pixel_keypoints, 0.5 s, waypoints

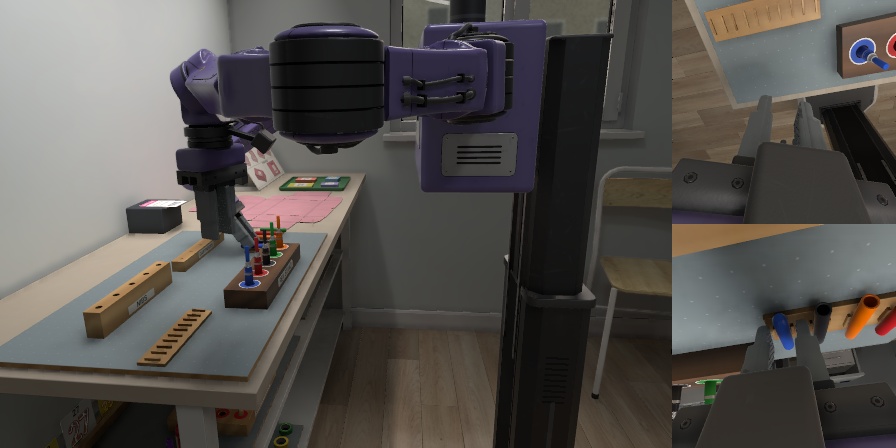R -206 42 1179, 59 80 14, 14 -27 95, 24. L -177 6 738, 3 96 27, 50 -24 83, 25. Base. Camera 1183, -3 -96 -26

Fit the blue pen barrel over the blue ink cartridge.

R384461499412523508415519489 L375386500392499500372510500 B500500499
